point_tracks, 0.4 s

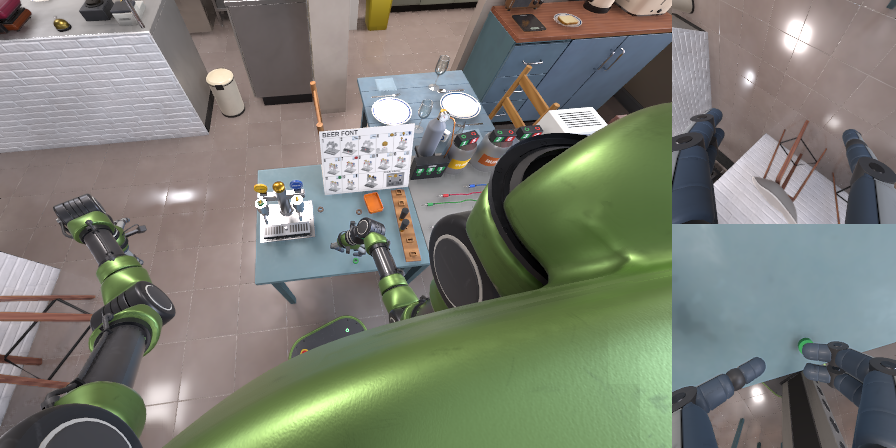R 53 116 1034, 3 45 89, 99 9 -8, 36, tips 0 -27 129, 12 26 130, -12 26 131. L -689 60 834, -35 10 93, 36 93 3, 126, tips 0 75 145, 12 -74 147, -12 -74 147. Base. Head -27 63. Camera 1816, 0 -45 -89
0: (348.0, 239.6, 0.927)
1: (341.0, 250.3, 1.036)
2: (354.3, 251.6, 1.032)
3: (0.000, -0.027, 0.129)
4: (0.012, 0.026, 0.130)
5: (-0.012, 0.026, 0.131)
10: (112.2, 239.2, 0.722)
11: (138.1, 260.9, 0.836)
12: (121.1, 220.5, 0.832)
13: (0.000, 0.075, 0.145)
14: (0.012, -0.074, 0.147)
15: (-0.012, -0.074, 0.147)
base: (0.000, 0.000, 0.000)
head: (-0.464, 1.100)

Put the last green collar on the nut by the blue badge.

0: (356.7, 247.4, 0.936)
1: (349.2, 258.0, 1.044)
2: (361.9, 257.5, 1.043)
3: (0.000, -0.026, 0.129)
4: (0.012, 0.025, 0.131)
5: (-0.012, 0.024, 0.131)
10: (112.1, 239.2, 0.722)
11: (138.0, 260.9, 0.837)
12: (121.0, 220.5, 0.832)
head: (-0.467, 1.100)
